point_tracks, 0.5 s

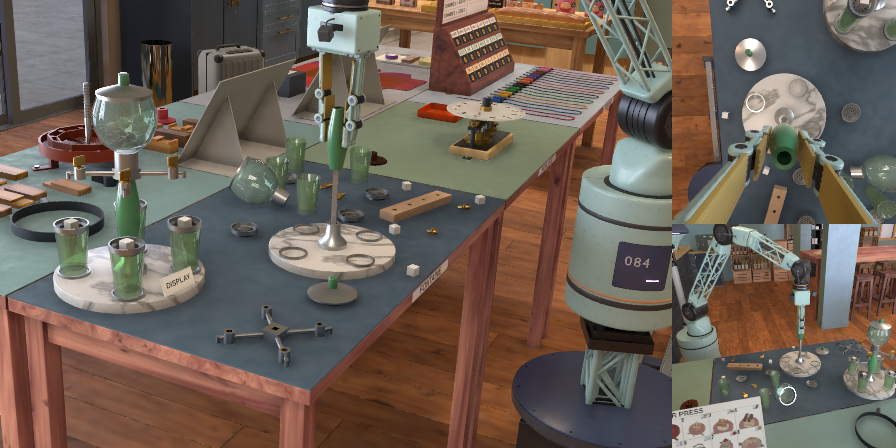R 5 -184 1806, -5 93 35, -81 -25 53, 41. Camera 738, 5 -93 -36
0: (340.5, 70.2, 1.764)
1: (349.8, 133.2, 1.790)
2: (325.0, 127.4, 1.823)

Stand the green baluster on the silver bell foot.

0: (338.4, 109.0, 1.791)
1: (346.4, 170.2, 1.819)
2: (324.2, 164.3, 1.848)
